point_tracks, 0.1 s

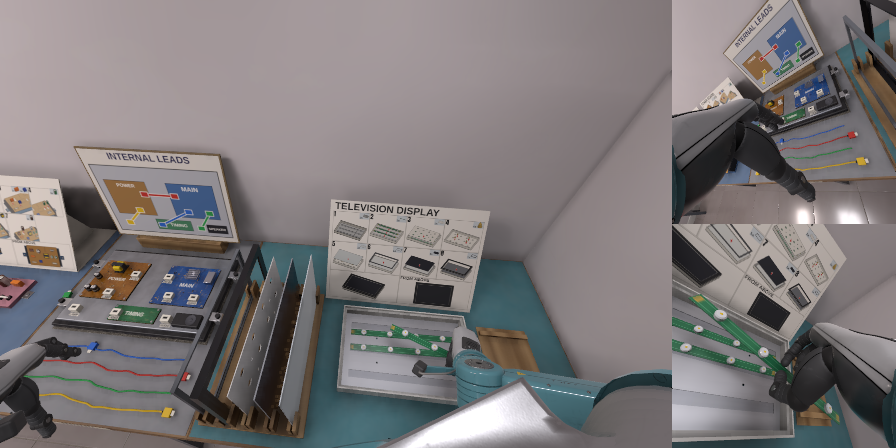R 263 302 631, 4 66 75, 48 -67 57, 3, tips 18 33 106, 19 58 108, 6 43 68. L -448 265 449, 0 71 70, 35 66 -67, 96, tips 15 12 123, 21 -106 124, 4 -106 125. Base. Head -20 45. Camera 751, 0 -71 -70
0: (466.9, 336.8, 0.541)
1: (448.9, 360.3, 0.624)
2: (451.3, 350.9, 0.637)
3: (0.018, 0.033, 0.106)
4: (0.019, 0.058, 0.108)
5: (0.006, 0.043, 0.068)
10: (-5.3, 359.7, 0.364)
11: (46.2, 427.8, 0.410)
12: (69.3, 351.8, 0.487)
13: (0.015, 0.012, 0.123)
14: (0.021, -0.106, 0.124)
15: (0.004, -0.106, 0.125)
base: (0.000, 0.000, 0.000)
head: (-0.352, 0.781)

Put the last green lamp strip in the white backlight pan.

0: (444.7, 339.9, 0.546)
1: (430.0, 362.3, 0.630)
2: (430.5, 353.3, 0.643)
3: (0.018, 0.034, 0.105)
4: (0.019, 0.054, 0.106)
10: (-5.3, 359.6, 0.364)
11: (46.2, 427.6, 0.410)
12: (69.3, 351.7, 0.487)
